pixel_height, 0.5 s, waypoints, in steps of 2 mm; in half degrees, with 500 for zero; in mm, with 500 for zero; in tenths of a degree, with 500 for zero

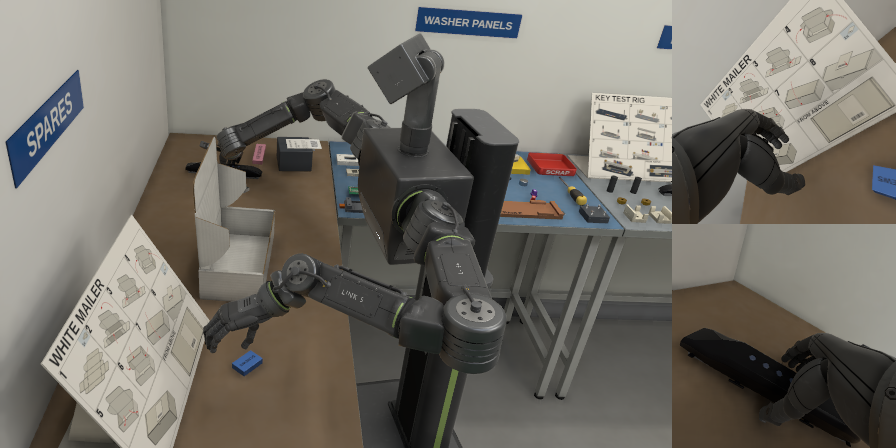R -289 888 1795, -22 96 18, 8 -17 98, 63, tips 12 2 105, 17 78 105, 3 78 105, -11 77 102, -23 78 91. L -131 772 853, -21 98 -3, 97 21 16, 45, tips 13 -11 104, 18 -68 105, 3 -68 106, -11 -68 102, -23 -71 91. Base. Camera 1709, 4 51 86, 100 -8 0

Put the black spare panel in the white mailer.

R223167411500500500486t501507500i500493500m500491500r500491500l500490501 L228341469500500500501t500500500m500500500r500500500l500500500 B500500500
